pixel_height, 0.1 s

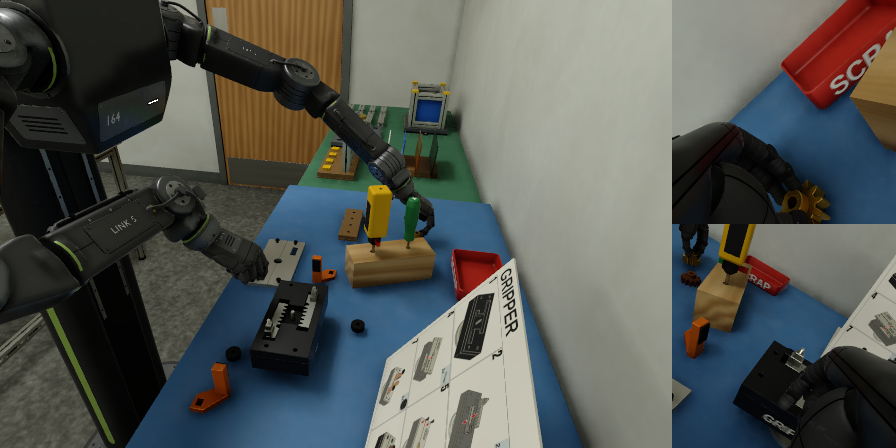R -149 452 567, 4 97 26, 99 0 -15, 22, tips 13 15 105, 13 64 105, 5 36 63, -8 34 55, -18 33 50. L 227 536 862, 0 100 0, -99 0 12, 12, tips 13 -27 104, 20 -51 105, 5 -51 105, -8 -34 48, -18 -34 44. Base. Camera 570, 1 51 86, 100 -3 0

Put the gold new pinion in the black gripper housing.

R247273118500500500501t500500500i500500501m500500500r500500500l501500500 L410219074500507500488t502487497i499507498m500505498r500500500l500500499 B500500500
